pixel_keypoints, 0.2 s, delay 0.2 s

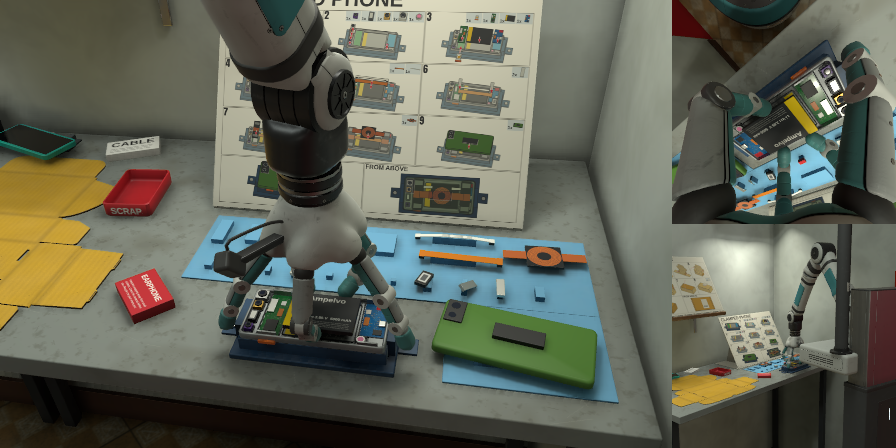R -17 92 660, 4 82 57, 19 -57 80, 56, tips 0 -36 139, 94 -31 143, 21 29 138, -21 29 138, -94 -31 143. Base. Camera 485, -4 -82 -57

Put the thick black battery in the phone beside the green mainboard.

R475491498477660507489602489t500504499i500500500m499498499r500497499l500500500
